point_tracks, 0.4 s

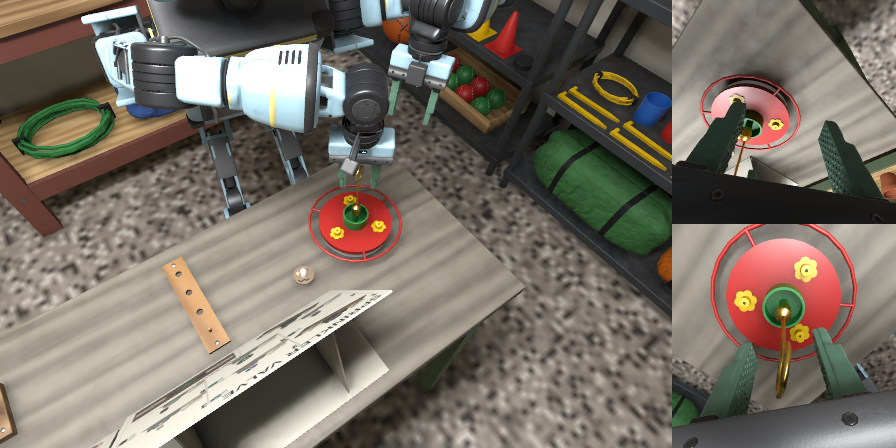R 43 -83 862, -1 55 83, -100 -4 2, 48. L 148 -223 905, -11 73 67, 92 33 -21, 62. Base. Camera 833, 1 -56 -83
0: (361.2, 134.8, 0.762)
1: (375.1, 180.5, 0.861)
2: (339.8, 179.0, 0.862)
10: (423.3, 53.3, 0.824)
11: (428.4, 117.9, 0.897)
12: (389.4, 106.5, 0.913)
base: (0.000, 0.000, 0.000)

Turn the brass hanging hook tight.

0: (361.4, 134.8, 0.761)
1: (368.9, 169.5, 0.875)
2: (346.1, 190.0, 0.847)
10: (423.3, 53.4, 0.824)
11: (428.4, 117.9, 0.897)
12: (389.4, 106.6, 0.914)
